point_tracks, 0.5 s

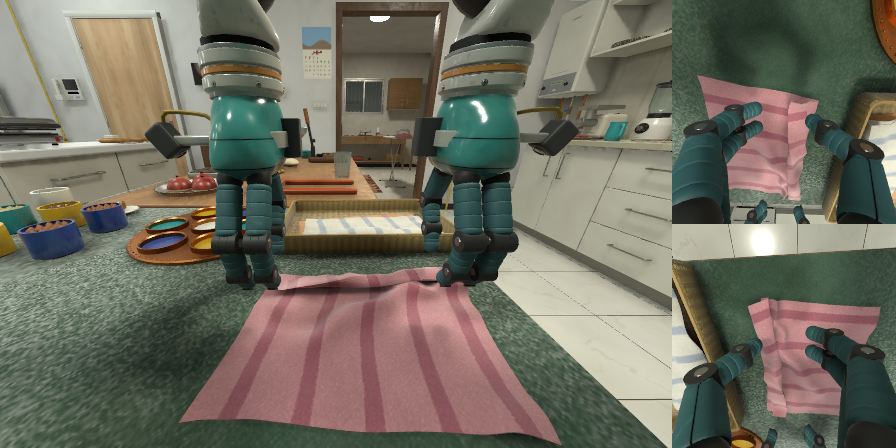R 115 32 241, 1 92 39, 0 39 -92, 46, tips 0 -32 145, 12 31 146, -12 31 147. L -71 35 239, 1 93 37, 0 -37 93, 46, tips 0 32 146, 12 -31 147, -12 -31 147. Base. Head 0 22. Camera 181, 0 -93 -38
0: (468.2, 131.9, 0.194)
1: (430.7, 239.0, 0.272)
2: (458.8, 271.5, 0.211)
3: (0.000, -0.032, 0.145)
4: (0.012, 0.031, 0.146)
5: (-0.012, 0.031, 0.147)
10: (250.7, 133.7, 0.194)
11: (275.3, 241.7, 0.270)
12: (257.7, 274.1, 0.208)
13: (0.000, 0.032, 0.146)
14: (0.012, -0.031, 0.147)
15: (-0.012, -0.031, 0.147)
base: (0.000, 0.000, 0.000)
head: (-0.002, 0.385)

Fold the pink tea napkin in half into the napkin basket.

0: (469.5, 131.1, 0.193)
1: (431.4, 239.0, 0.270)
2: (459.8, 271.8, 0.209)
3: (0.000, -0.033, 0.145)
10: (249.8, 132.9, 0.192)
11: (274.9, 241.6, 0.268)
12: (257.1, 274.4, 0.207)
13: (0.000, 0.033, 0.146)
14: (0.012, -0.032, 0.147)
base: (-0.083, 0.000, -0.002)
head: (0.000, 0.383)
